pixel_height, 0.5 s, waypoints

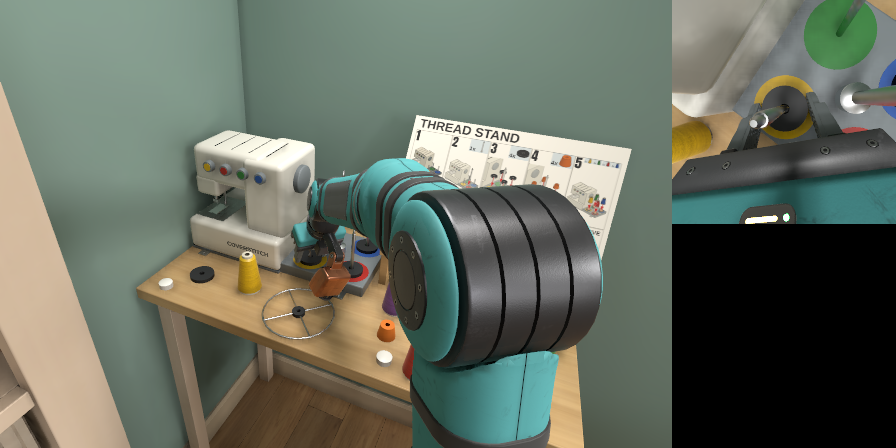R -37 586 836, -20 88 43, 91 0 41, 55. Base. Camera 632, 2 51 86, 100 -4 0

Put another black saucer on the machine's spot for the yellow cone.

R309251053499500499510 B500500500
